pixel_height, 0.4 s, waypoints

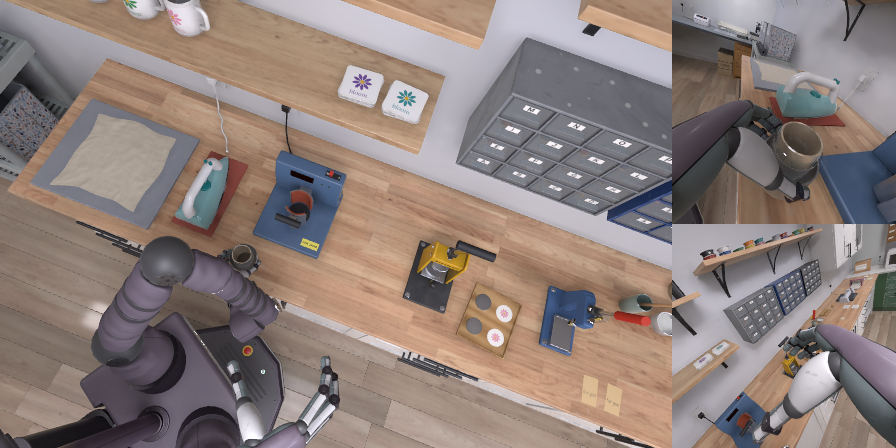R -29 608 -11, 0 57 82, 100 -1 1, 114, tips 15 -24 137, 21 109 141, 4 109 141, -13 110 136, -28 111 118. L -188 1221 302, 26 59 76, 95 0 -33, 80, tips 16 7 142, 20 -89 141, 4 -88 140, -13 -87 136, -27 -87 121. Camera 1302, 8 94 33, 100 -9 0

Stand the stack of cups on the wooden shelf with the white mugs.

R278367694500500500500 L243244143500504499485t501462501i499525496m500514498r501509499l500500500
